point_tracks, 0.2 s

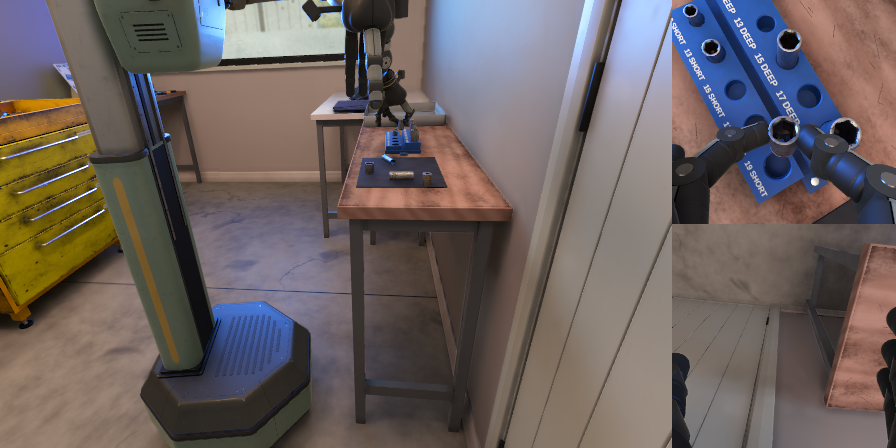R 52 -212 570, 4 90 44, -5 -44 90, 126, tips 0 -75 145, 23 74 147, 0 74 147, -23 74 147. L 217 -345 1187, 41 53 74, 76 26 -60, 14, tips 0 17 144, 23 -80 144, 0 -15 146, -23 -78 145. Base. Camera 1128, -5 -90 -44
0: (367.4, 2.7, 0.516)
1: (374.5, 96.0, 0.504)
2: (362.0, 86.0, 0.635)
3: (0.000, -0.075, 0.145)
4: (0.023, 0.074, 0.147)
5: (0.000, 0.074, 0.147)
6: (-0.023, 0.074, 0.147)
10: (389.4, 90.5, 1.098)
11: (404.5, 120.0, 1.177)
12: (395.6, 119.1, 1.197)
13: (0.000, 0.017, 0.144)
14: (0.023, -0.080, 0.144)
15: (0.000, -0.015, 0.146)
16: (-0.023, -0.078, 0.145)
base: (0.000, 0.000, 0.000)

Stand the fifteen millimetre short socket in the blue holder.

0: (367.4, 2.8, 0.516)
1: (374.7, 96.2, 0.504)
2: (362.1, 86.2, 0.635)
10: (379.1, 99.4, 1.142)
11: (397.7, 121.0, 1.225)
12: (393.0, 120.4, 1.238)
13: (0.000, -0.006, 0.133)
15: (0.000, 0.018, 0.128)
